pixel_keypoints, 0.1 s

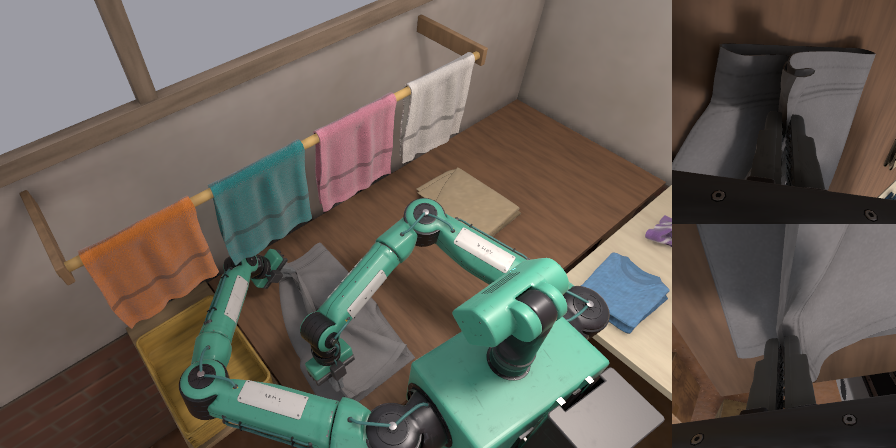R 4 408 1225, 19 78 60, 80 -48 37, 3. L -142 147 1476, 56 17 81, 57 -79 -23, 5. Base. Camera 1258, -4 -65 -76

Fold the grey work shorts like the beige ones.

R490700505494748503504737505 L427565500453569502450575500 B500500500
